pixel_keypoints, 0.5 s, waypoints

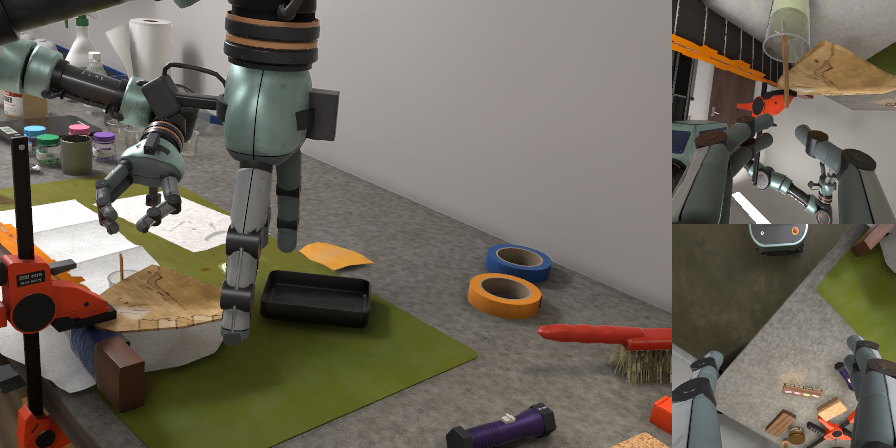R -56 33 539, -10 93 36, 8 -35 93, 126, tips 0 -75 146, 12 74 147, -12 74 147. L -269 -5 984, -10 69 -72, 99 15 0, 22, tips 0 20 146, 12 -19 147, -12 -19 147. Camera 512, 9 -93 -36

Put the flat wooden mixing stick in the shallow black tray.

R431318500400637500437511500 L316454491309559500273548497t500501500i500499500m500499500
